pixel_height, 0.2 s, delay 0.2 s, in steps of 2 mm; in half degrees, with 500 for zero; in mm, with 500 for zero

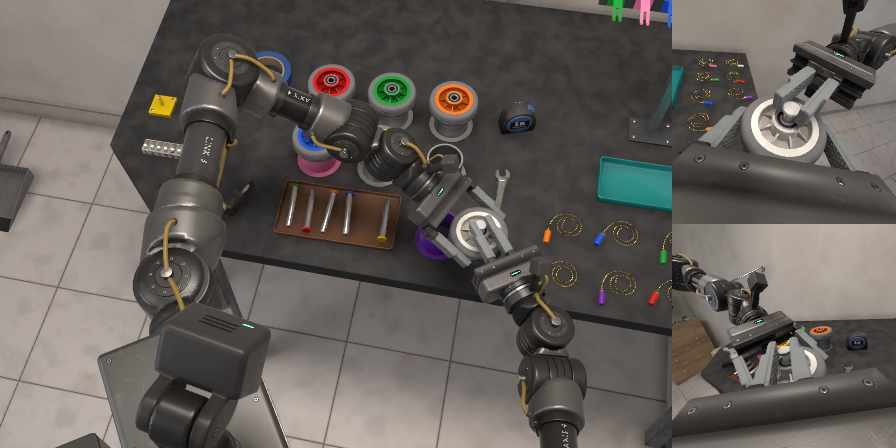R 186 1206 659, -38 -1 92, 92 1 38, 17. L 187 1248 662, 72 43 -55, -61 0 -80, 99. Camera 2235, -4 87 49, 100 5 0

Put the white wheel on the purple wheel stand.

R480228510500500500483 L479236494500500500491
